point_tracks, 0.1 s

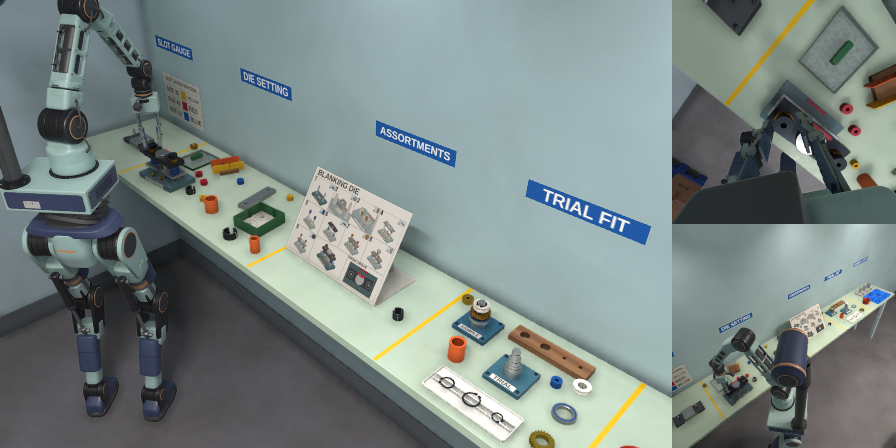R -704 -320 2277, 0 85 53, 98 -11 18, 41. Base. Camera 1089, 0 -85 -53
0: (145.8, 109.8, 2.213)
1: (142.8, 140.2, 2.272)
2: (159.3, 138.8, 2.283)
base: (0.000, 0.000, 0.000)

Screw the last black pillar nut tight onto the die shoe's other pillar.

0: (146.0, 109.8, 2.213)
1: (143.0, 140.2, 2.272)
2: (159.4, 138.8, 2.283)
